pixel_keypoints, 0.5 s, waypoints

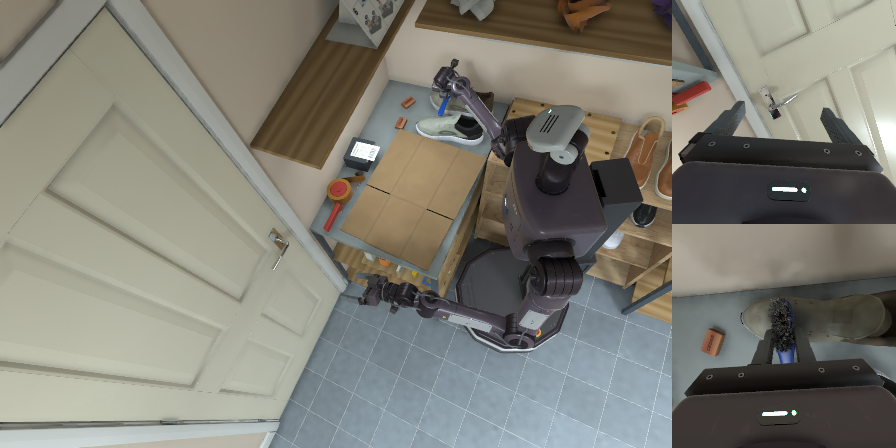R 491 -571 1802, 32 0 95, 89 33 -30, 28. L 57 223 1466, -85 -6 53, -48 54 -70, 110. Base. Camera 2394, -23 -41 -88

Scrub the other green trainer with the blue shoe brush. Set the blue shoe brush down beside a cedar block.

R594292527593303525600306527 L545598500 B500501500
